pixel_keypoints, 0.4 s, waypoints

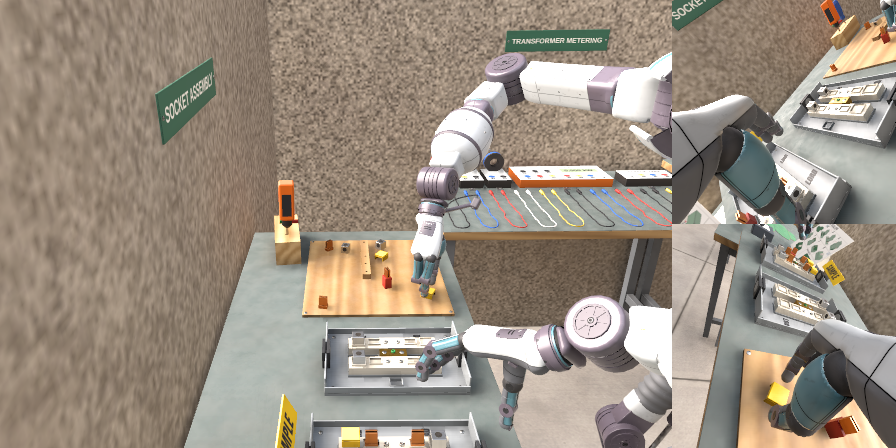R 227 149 1369, 2 91 42, -43 39 -81, 22, tips 21 28 153, 22 87 155, 8 55 93. L 212 273 899, -30 84 45, 80 47 -36, 119, tips 22 14 152, 30 -130 154, 6 -130 154. Base. Camera 1592, -1 -91 -41

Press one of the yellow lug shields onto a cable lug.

R593529504592589501588598506t500500500i500499500m500500500 L660667500i500500500m500500500 B500500500
